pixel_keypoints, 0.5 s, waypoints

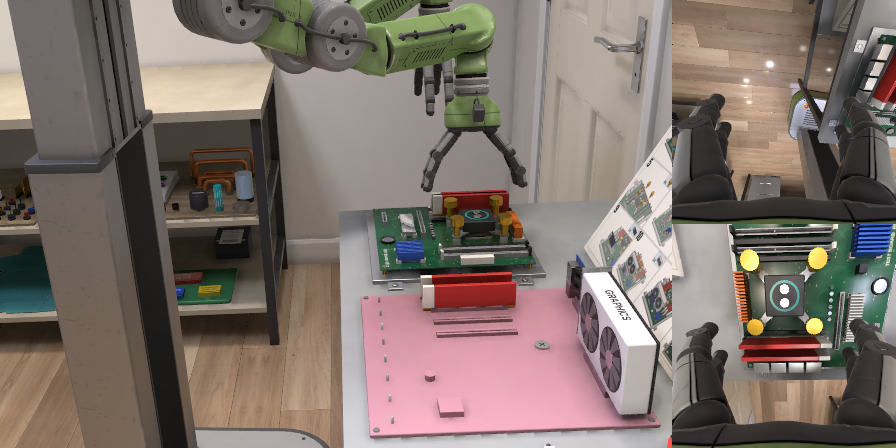R 236 -71 1370, 5 98 18, -100 5 1, 126, tips 18 -80 143, 18 80 143, -18 80 143, -18 -79 143. L 192 -248 1570, 4 91 40, 6 40 -91, 126, tips 18 74 147, 18 -74 147, -18 -74 147, -18 74 147. Base. Camera 588, -4 -91 -41

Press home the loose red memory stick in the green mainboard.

R634333499t500500500i500500500m500500501r500500500 L596220499 B500500500
